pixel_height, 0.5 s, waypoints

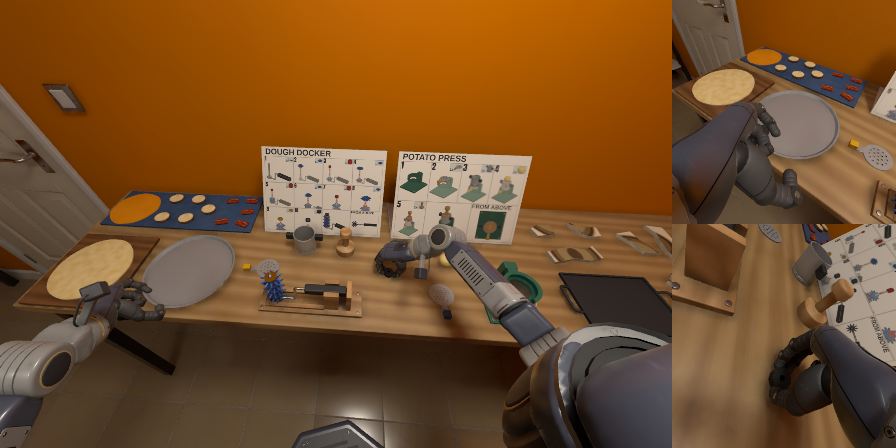R 166 678 449, 0 100 0, -88 0 48, 22, tips 15 28 124, 24 64 125, 6 65 125, -10 40 65, -22 39 59. L -398 524 276, 40 79 46, 75 1 -67, 29, tips 16 -16 107, 16 -77 107, 6 -44 74, -10 -40 66, -22 -39 60. Base. Head -12 46. Camera 694, 0 72 70, 100 0 0

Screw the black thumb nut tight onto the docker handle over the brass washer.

R387263061500495500484t502518495i499490497m500491497r500500494l501501496 L157298170500500500499t500500500i500500500m500500499r500500500l500500500 B500500500
